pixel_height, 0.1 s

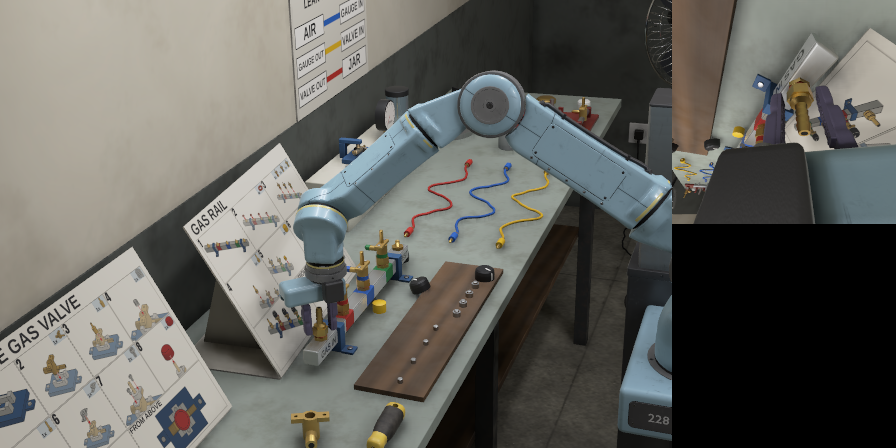R -54 853 1568, 1 100 1, -94 1 -34, 32. Base. Camera 925, -2 39 92, 100 5 0

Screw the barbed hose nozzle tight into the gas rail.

R326321071500453500500 B500500500
